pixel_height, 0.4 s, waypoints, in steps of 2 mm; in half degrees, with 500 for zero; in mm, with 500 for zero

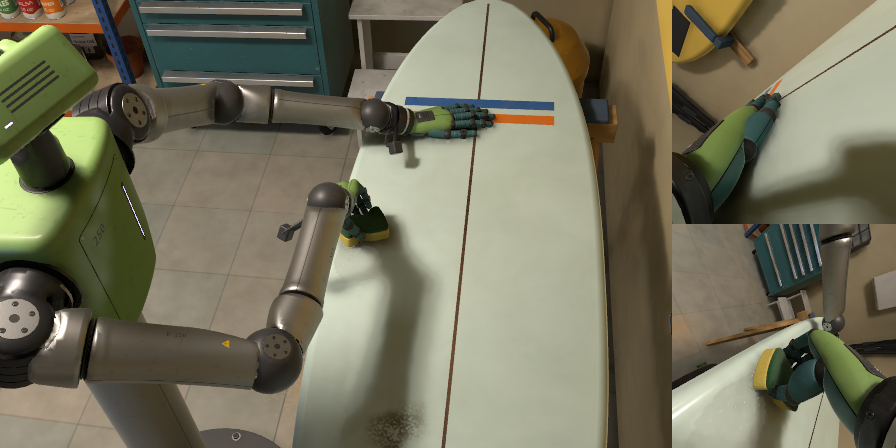R -81 1163 1066, 38 92 11, -27 0 96, 35, tips 15 15 126, 21 66 126, 4 65 126, -13 64 122, -28 58 109. L 149 1243 1353, 45 89 7, -88 45 -13, 28, tips 49 -106 74, 27 -143 97, 4 -153 101, -18 -145 97, -39 -123 85. Camera 2075, -8 73 67, 99 10 0

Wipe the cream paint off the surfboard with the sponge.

R359234453500500500484t500512499i500495499m500496498r500497499 L453151410500500504485t500501500i500505506m500505506r500503503l500500500
